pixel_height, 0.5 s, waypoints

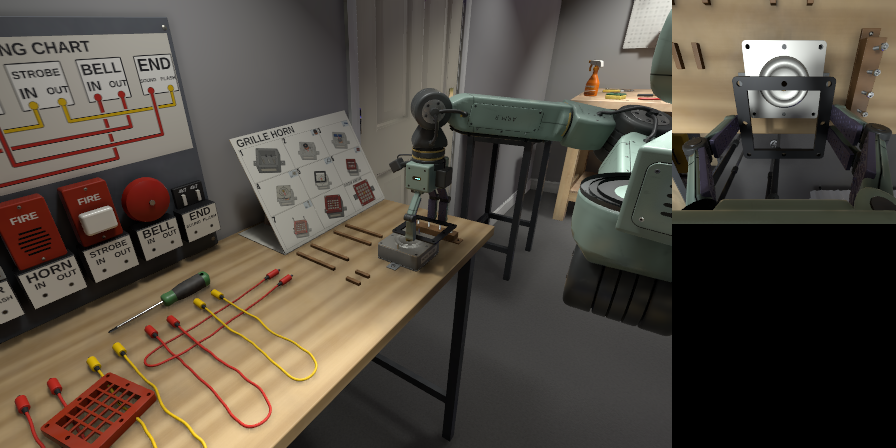R 170 364 717, 0 100 0, 66 0 75, 102. Base. Camera 449, -3 44 90, 100 6 0

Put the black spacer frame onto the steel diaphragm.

R416225080500500500491
